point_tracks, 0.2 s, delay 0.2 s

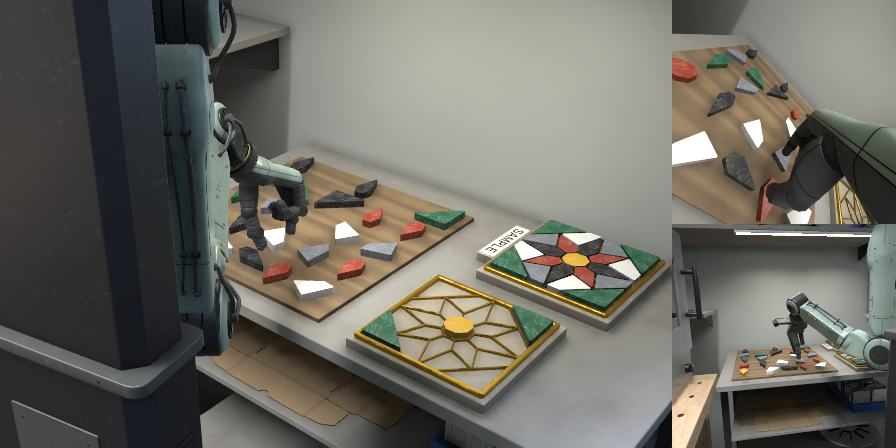R -105 15 1555, 12 92 38, 67 -36 66, 32, tips 20 21 149, 19 91 150, 8 52 89, -14 48 80. Base. Camera 821, 1 -88 -47
0: (264.6, 166.8, 1.510)
1: (264.3, 236.9, 1.538)
2: (285.3, 226.2, 1.572)
3: (0.020, 0.021, 0.149)
4: (0.019, 0.091, 0.150)
5: (0.008, 0.052, 0.089)
6: (-0.014, 0.048, 0.080)
base: (0.000, 0.000, 0.000)

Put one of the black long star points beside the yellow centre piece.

0: (237.9, 173.6, 1.540)
1: (240.0, 242.4, 1.567)
2: (259.0, 231.1, 1.604)
6: (-0.014, 0.049, 0.080)
